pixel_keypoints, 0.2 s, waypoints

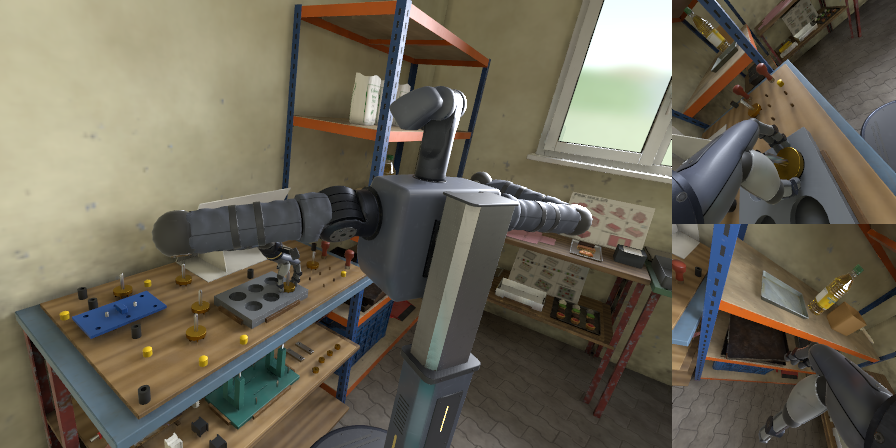R 435 -5 1387, -12 93 33, -46 -35 81, 96, tips 15 -12 123, 21 106 124, 4 106 125, -13 107 122, -28 104 102. L -156 198 1122, -12 94 33, -55 22 -80, 44, tips 16 -16 124, 24 -76 125, 6 -76 125, -10 -43 56, -22 -42 51. Base. Camera 632, 12 -94 -33

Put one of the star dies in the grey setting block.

R613454500 L454539500443596496459583503t500502500i500497500m500497500r500500500l500500500 B500500500
